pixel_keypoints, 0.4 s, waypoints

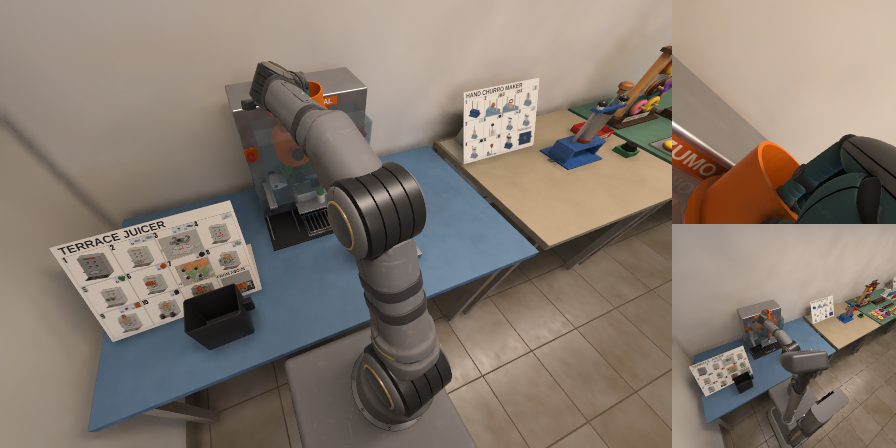R -84 -298 658, 12 21 97, 14 -97 19, 0, tips 13 34 104, 17 45 105, 3 46 105. Base. Camera 786, 0 -64 -77

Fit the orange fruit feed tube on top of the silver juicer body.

R454258510465327502467315507t501517493i500488495m500494497 B500500500
